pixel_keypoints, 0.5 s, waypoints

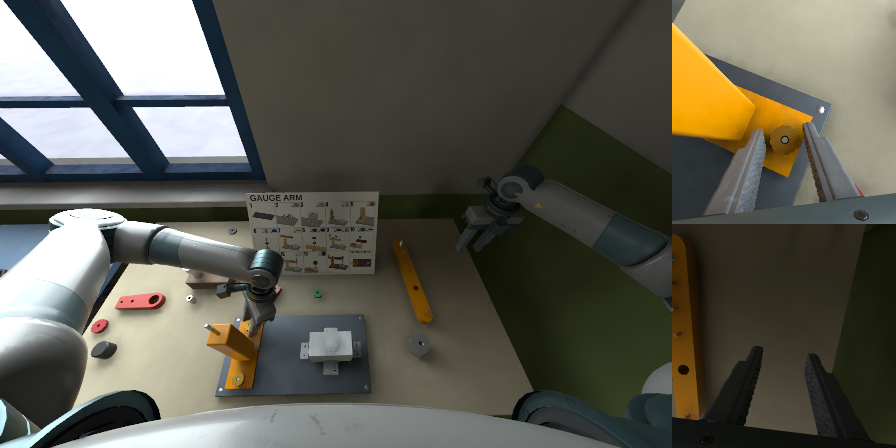R 421 73 711, 0 64 77, 100 -2 1, 46. L -254 298 661, -36 75 55, -53 -65 54, 41. Base. Head 0 50. Camera 734, 0 -64 -77

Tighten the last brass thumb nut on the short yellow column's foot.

R650496500620533500641533500 L421619492412643484414654515 B501499500 E500500
